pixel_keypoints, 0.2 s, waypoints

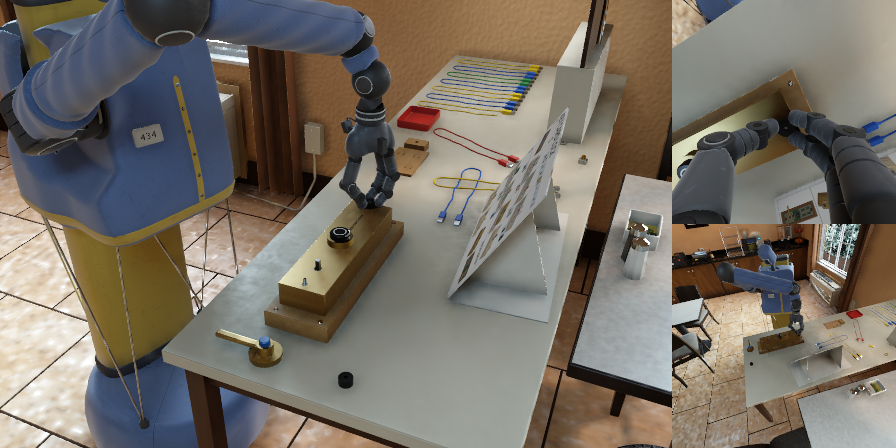R 70 -57 1449, 1 85 52, 82 -30 48, 11, tips 0 -18 176, 15 15 178, -15 17 178. Base. Camera 816, -1 -85 -52

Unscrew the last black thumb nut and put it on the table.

R532383499530461499534456499t500520491i500486494m500483494 B500500500
